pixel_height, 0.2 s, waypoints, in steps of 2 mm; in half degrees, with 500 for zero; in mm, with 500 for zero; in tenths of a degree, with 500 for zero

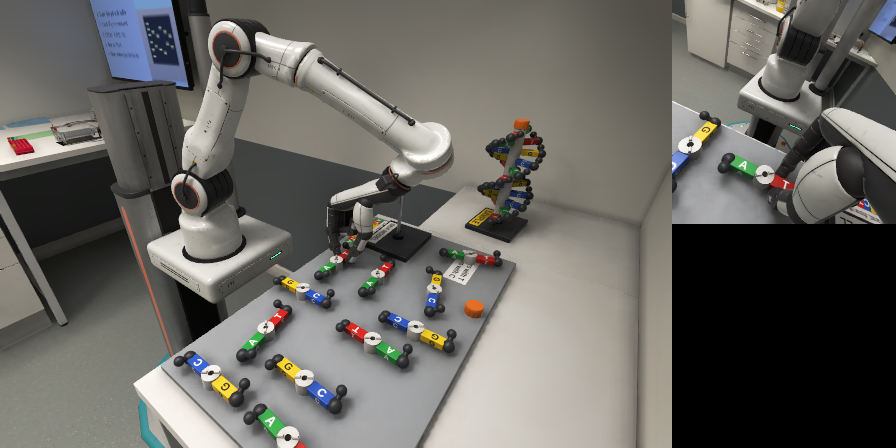R 15 437 651, -15 97 -16, -77 -1 64, 2, tips 21 49 176, 23 82 178, 9 63 90, -14 60 80, -31 59 73. Base. Camera 1373, 0 48 88, 100 1 0

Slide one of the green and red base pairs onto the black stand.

R343249473500500500498t502517495i503484494m500500500r500501499l500500500 B500500500
